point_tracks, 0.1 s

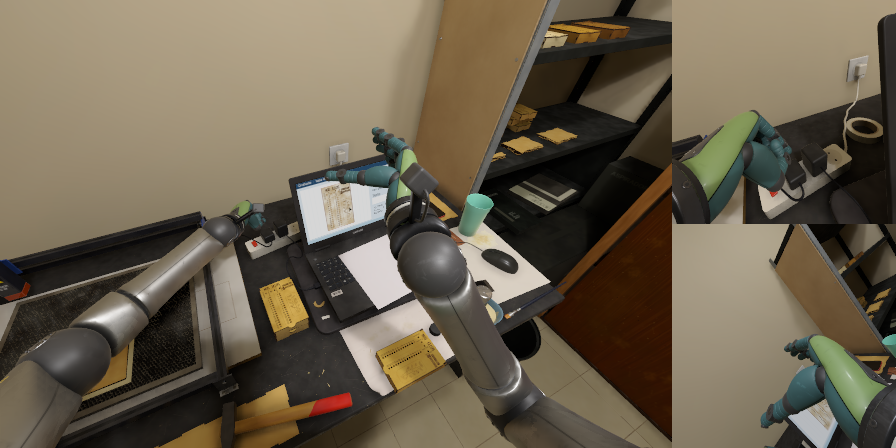R 34 -112 453, -71 -41 57, 66 -66 36, 96, tips 15 -12 123, 21 106 124, 4 106 125, -13 107 122, -28 104 102. L -226 -8 860, 37 32 87, 39 80 -46, 0, tips 23 -46 81, 17 -52 126, 6 -43 76, -10 -40 69, -23 -39 63. Camera 697, 0 -73 -68
0: (421.8, 177.1, 0.384)
1: (332.0, 175.2, 0.432)
2: (377.5, 134.4, 0.473)
3: (0.015, -0.012, 0.123)
4: (0.021, 0.106, 0.124)
5: (0.004, 0.106, 0.125)
6: (-0.013, 0.107, 0.122)
7: (-0.028, 0.104, 0.102)
10: (235.0, 205.6, 0.755)
11: (262.3, 223.0, 0.855)
12: (260.6, 217.8, 0.865)
13: (0.023, -0.046, 0.081)
14: (0.017, -0.052, 0.126)
15: (0.006, -0.043, 0.076)
16: (-0.010, -0.040, 0.069)
17: (-0.023, -0.039, 0.063)

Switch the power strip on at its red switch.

10: (232.7, 209.3, 0.755)
11: (259.7, 225.7, 0.857)
12: (258.1, 220.4, 0.866)
13: (0.021, -0.044, 0.080)
14: (0.018, -0.048, 0.125)
15: (0.006, -0.043, 0.075)
16: (-0.010, -0.040, 0.067)
17: (-0.022, -0.039, 0.060)
